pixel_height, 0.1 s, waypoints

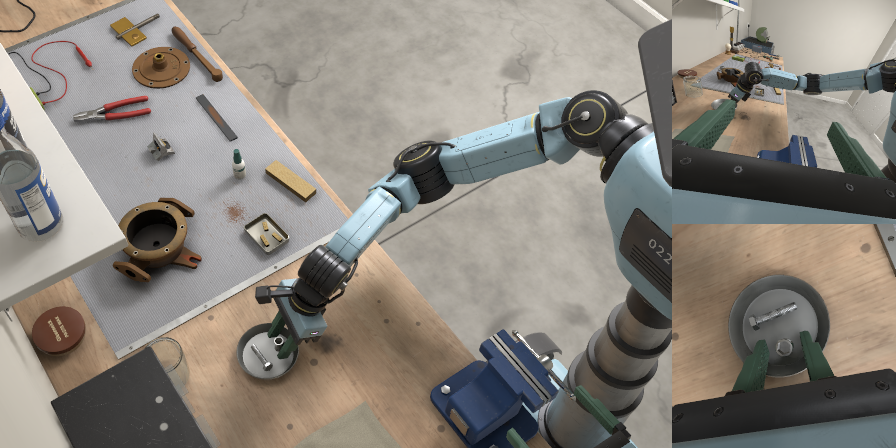R -103 1390 713, -41 89 -19, -42 0 91, 38. L 299 1099 449, -51 12 85, 85 -2 52, 110. Camera 1416, 0 82 58, 100 0 0

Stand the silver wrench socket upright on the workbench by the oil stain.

R278341026499500501462
